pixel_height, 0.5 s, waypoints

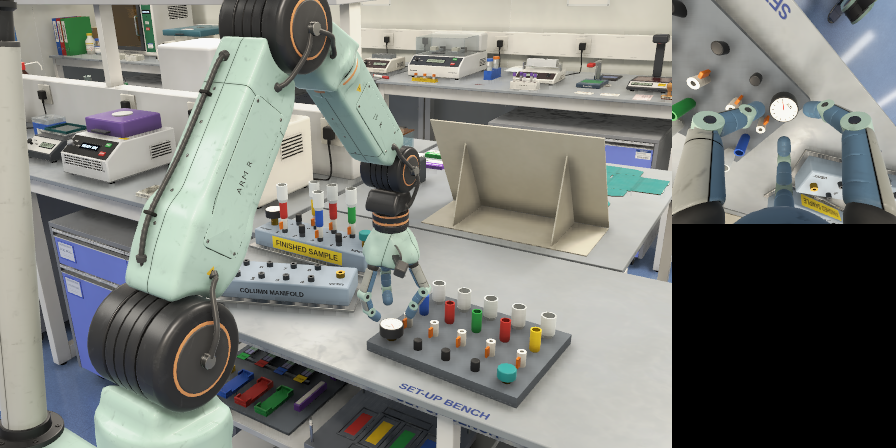R 75 552 1001, 0 100 1, -91 0 41, 50, tips 0 -33 146, 29 17 147, -29 17 147. Base. Camera 635, -1 37 93, 100 4 0

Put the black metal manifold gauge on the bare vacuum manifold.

R390325045500500500501i500500500m500500500
